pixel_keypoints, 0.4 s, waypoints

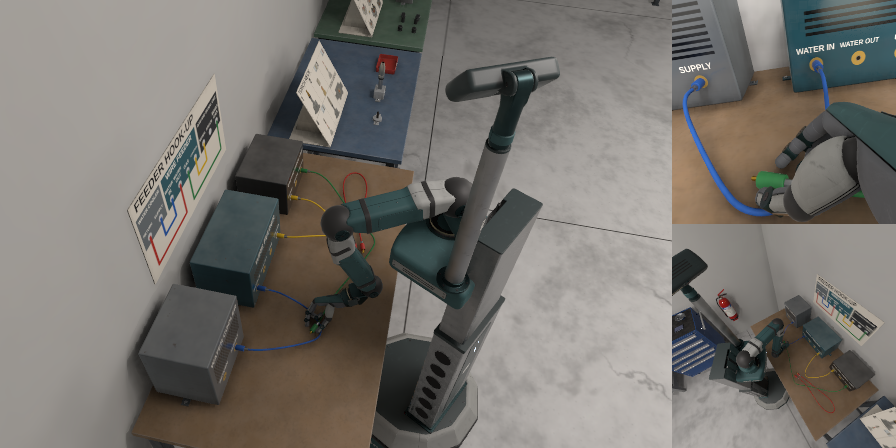R -75 338 1800, -43 90 5, -85 -42 33, 15, tips 17 26 125, 16 68 126, 6 44 74. Base. Camera 2438, 4 -66 -75

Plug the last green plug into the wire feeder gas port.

R492603501479653503474649500t497505500i499494500m500500500 B500500500
